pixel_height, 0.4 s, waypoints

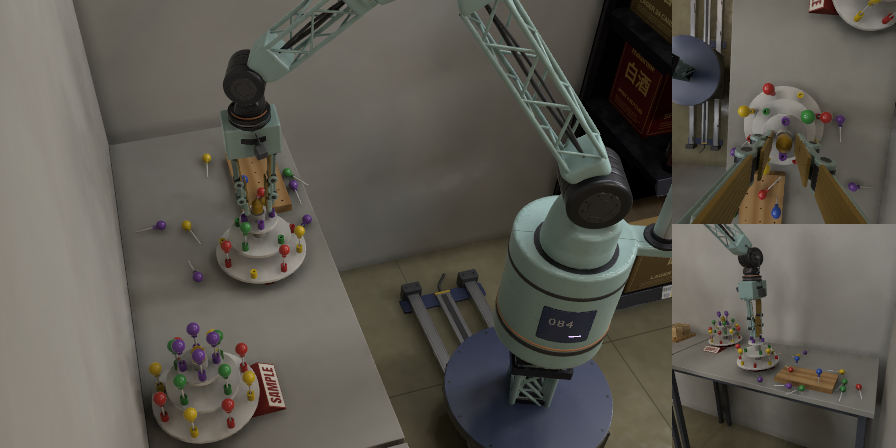R -178 1205 1332, 0 100 0, -97 0 -22, 38. Base. Camera 1397, 0 69 72, 100 0 0

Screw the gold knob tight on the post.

R256201192500500500462 B500500500
